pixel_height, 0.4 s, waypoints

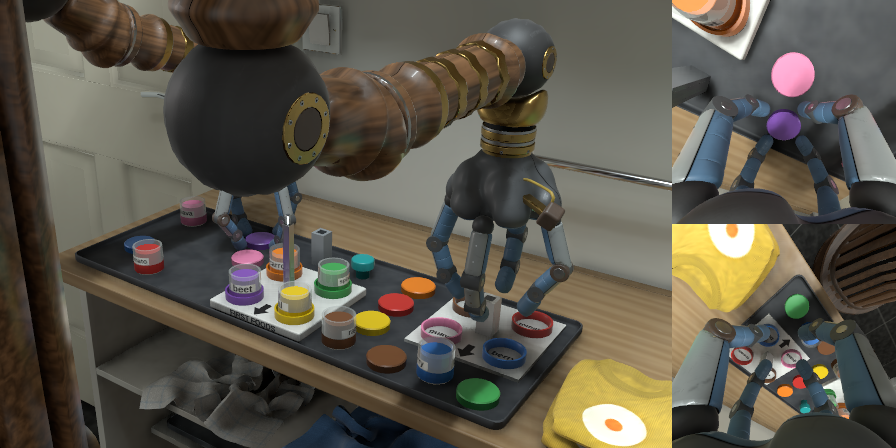R 192 449 840, 0 100 0, -86 0 51, 62, tips 0 -41 179, 41 0 179, 0 41 179, -41 0 179. L -125 549 1233, 0 100 0, -75 0 -67, 58, tips 0 40 179, 40 0 179, 0 -38 178, -41 -1 179. Base. Camera 571, 0 39 92, 100 -1 0

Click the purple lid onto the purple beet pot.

R492292122i500500500m500500500r500500500 L259235020499500500507t500501500i500500500m499494502r500500501 B500500500
